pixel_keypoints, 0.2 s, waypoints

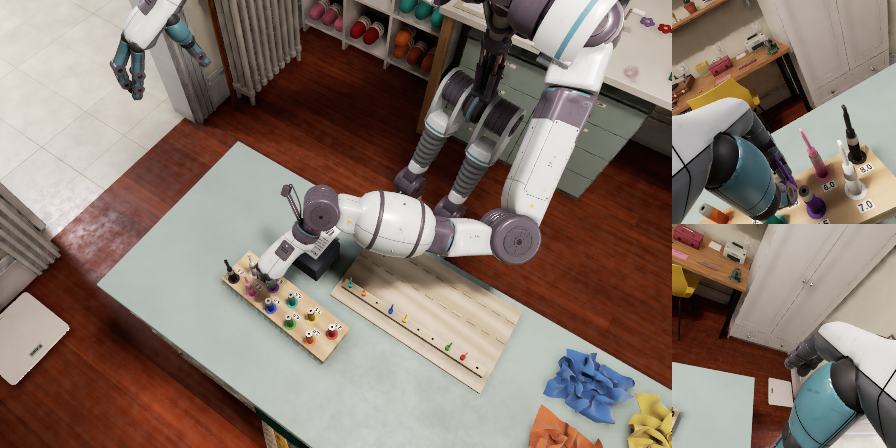R -320 -288 905, -1 48 87, -83 49 -28, 119, tips 21 -13 152, 30 130 154, 6 130 155. L -157 128 1187, -17 46 87, 61 -64 46, 0, tips 22 -45 153, 24 -72 155, 9 -56 79. Base. Camera 1242, 1 -49 -87

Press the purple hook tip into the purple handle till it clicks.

R313195501t500500500m500500500 L441547502441568503433579500t502492498i501508498m500500499 B500500500
